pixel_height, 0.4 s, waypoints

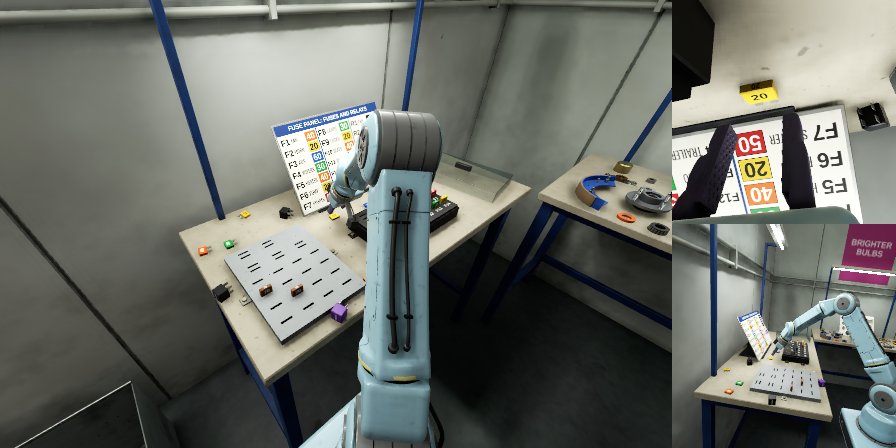R -12 515 721, -30 87 39, -79 0 -61, 38. Base. Head -38 38. Camera 562, 0 62 78, 100 0 0

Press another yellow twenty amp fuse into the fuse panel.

R331210041501500501500 B500500500
